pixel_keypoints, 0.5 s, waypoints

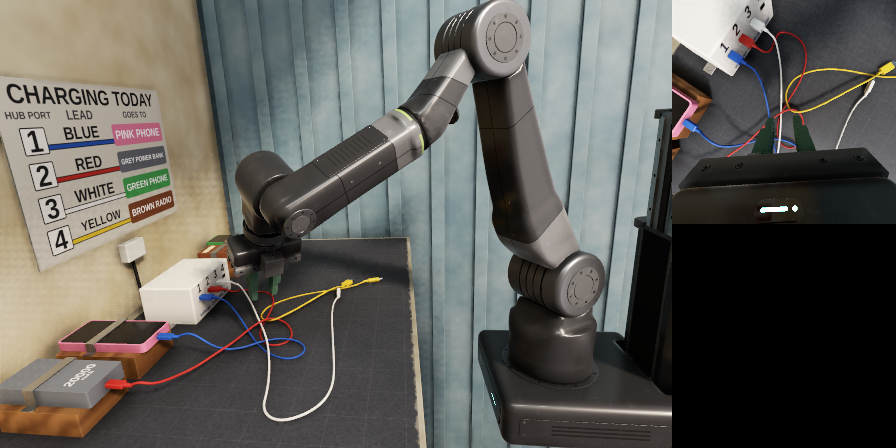R -129 115 702, -14 77 62, 88 -19 44, 25. Base. Camera 371, -7 -96 -26

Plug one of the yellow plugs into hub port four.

R471489660468557665490555632 B500500500
